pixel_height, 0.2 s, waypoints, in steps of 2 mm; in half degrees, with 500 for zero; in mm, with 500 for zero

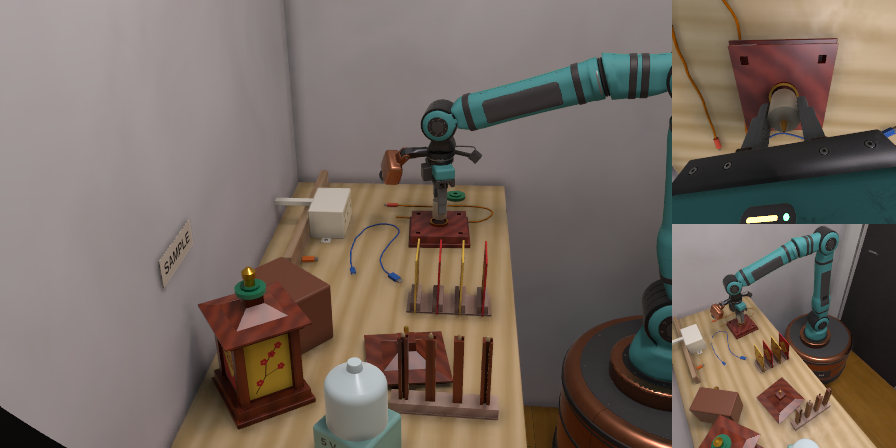R 217 843 1697, 0 100 0, 10 0 -99, 34. Camera 1723, -2 46 89, 100 5 0

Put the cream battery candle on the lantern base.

R439207436500500500490
